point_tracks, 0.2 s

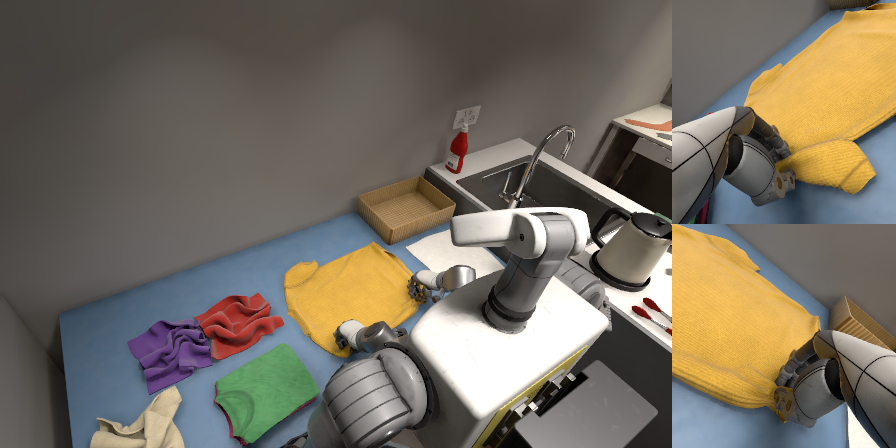R 277 253 1358, -8 73 68, -56 -59 58, 2, tips 19 49 128, 24 64 133, 7 70 133, -11 71 131. L 49 370 1200, -7 73 68, 56 59 -58, 10, tips 18 -42 130, 24 -66 134, 7 -71 134, -11 -70 131. Base. Camera 1081, 5 -75 -66
0: (424.5, 274.5, 1.277)
1: (418.6, 299.5, 1.352)
2: (414.2, 294.9, 1.365)
3: (0.019, 0.049, 0.128)
4: (0.024, 0.064, 0.133)
5: (0.007, 0.070, 0.133)
6: (-0.011, 0.071, 0.131)
10: (355.6, 323.5, 1.119)
11: (354.2, 349.8, 1.191)
12: (348.4, 342.2, 1.208)
13: (0.018, -0.042, 0.130)
14: (0.024, -0.066, 0.134)
15: (0.007, -0.071, 0.134)
16: (-0.011, -0.070, 0.131)
base: (0.000, 0.000, 0.000)

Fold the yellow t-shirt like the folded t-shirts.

0: (424.1, 274.5, 1.279)
1: (418.0, 299.3, 1.354)
2: (414.0, 295.2, 1.366)
3: (0.018, 0.054, 0.127)
4: (0.024, 0.058, 0.131)
5: (0.007, 0.065, 0.133)
6: (-0.011, 0.067, 0.131)
10: (354.9, 323.4, 1.121)
11: (352.6, 348.4, 1.197)
12: (348.7, 343.3, 1.208)
13: (0.018, -0.054, 0.126)
14: (0.023, -0.058, 0.131)
15: (0.006, -0.065, 0.132)
16: (-0.011, -0.067, 0.131)
